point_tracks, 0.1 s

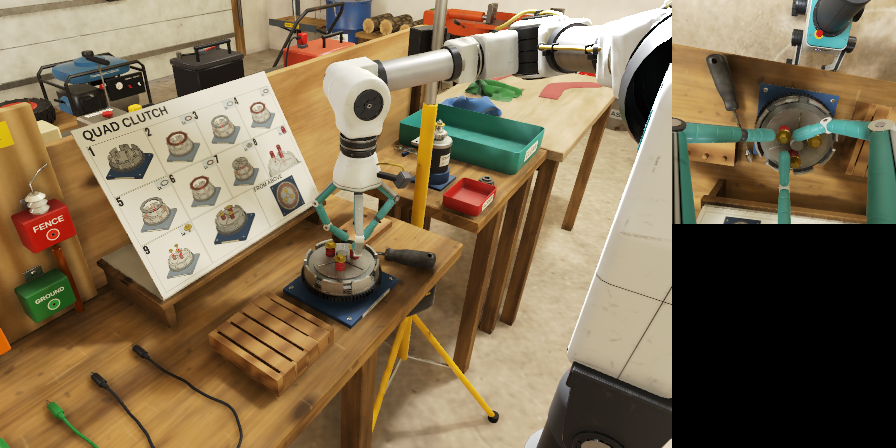R 35 51 887, 0 84 55, -85 29 -44, 26, tips 0 -20 167, 17 10 168, -17 10 168. Base. Camera 591, 0 -84 -54
0: (355.6, 194.2, 0.821)
1: (364.2, 246.5, 0.897)
2: (343.4, 254.4, 0.877)
3: (0.000, -0.020, 0.167)
4: (0.017, 0.010, 0.168)
5: (-0.017, 0.010, 0.168)
base: (0.000, 0.000, 0.000)

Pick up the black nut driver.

0: (355.8, 180.1, 0.807)
1: (364.5, 234.6, 0.883)
2: (343.4, 242.2, 0.863)
